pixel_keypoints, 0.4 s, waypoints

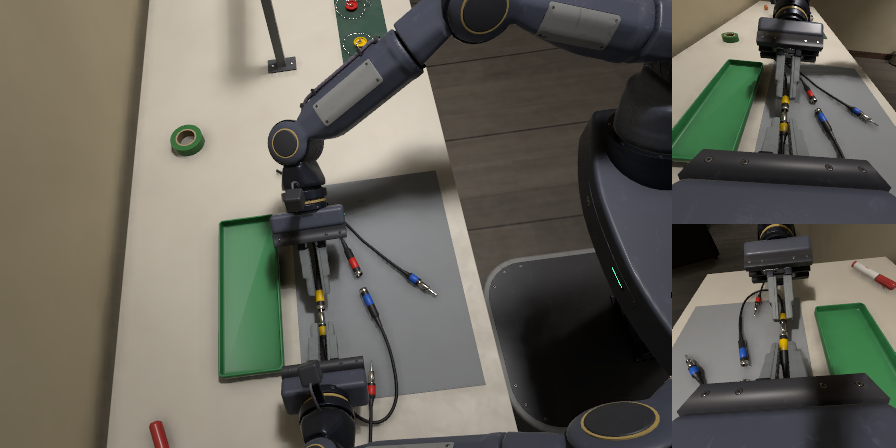R -27 97 799, 15 98 12, -99 14 3, 12. L -20 162 766, -6 -56 82, 99 -14 -3, 12. Camera 795, -9 -46 -89

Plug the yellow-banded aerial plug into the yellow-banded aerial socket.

R471483497489595497477598496 L488744510491645509478648509
